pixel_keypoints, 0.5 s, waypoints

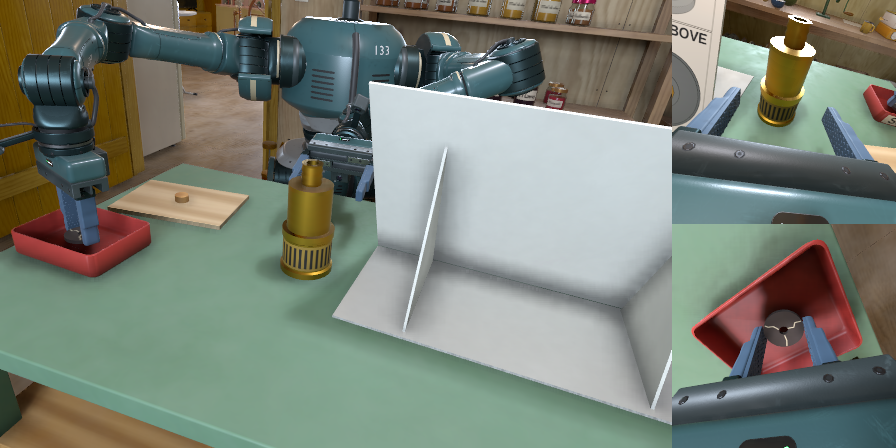R -370 7 659, -10 89 45, -76 -36 54, 45. L -14 -60 713, -27 62 -74, -96 -18 19, 97. Base. Camera 364, 9 -89 -45

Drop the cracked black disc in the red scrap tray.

R234395505260527499236498511 L509386500
